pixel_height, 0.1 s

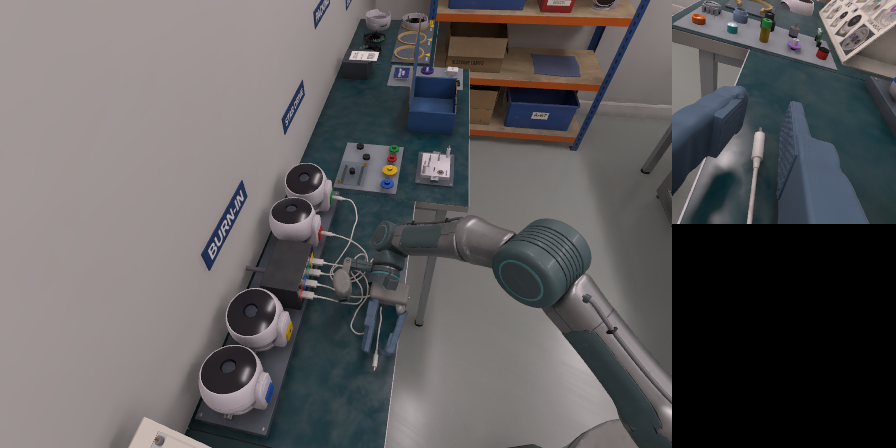R 26 817 371, -26 32 -91, -96 0 28, 30. Base. Camera 866, -4 75 66, 100 6 0

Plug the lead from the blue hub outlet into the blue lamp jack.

R370348046500500500489 B500500500
